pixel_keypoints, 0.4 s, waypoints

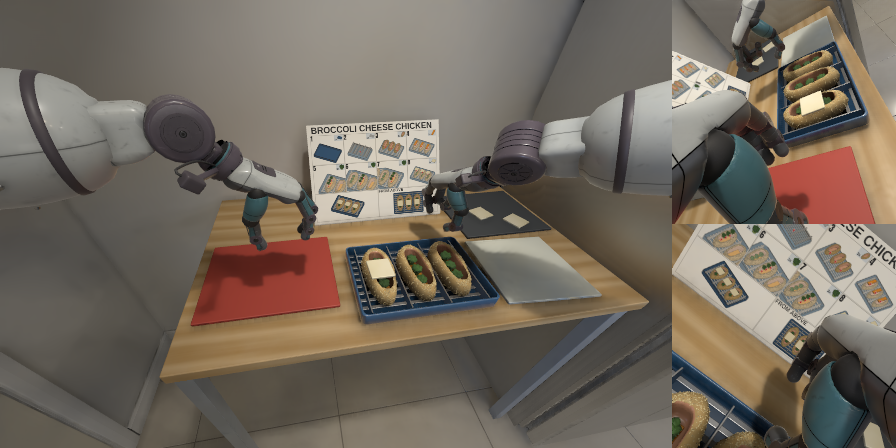R 264 -13 666, 0 78 62, -27 -60 75, 36, tips 23 19 142, 23 97 143, 9 54 93. L -106 24 520, -1 79 61, -90 25 -34, 67, tips 22 -14 153, 30 -101 155, 6 -102 155. Base. Camera 1368, 0 -79 -61

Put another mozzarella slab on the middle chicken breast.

R646406619640473608624455607t500500500m500500500 L439437501423525498468507502t500500500i500500500m500499500 B500500500
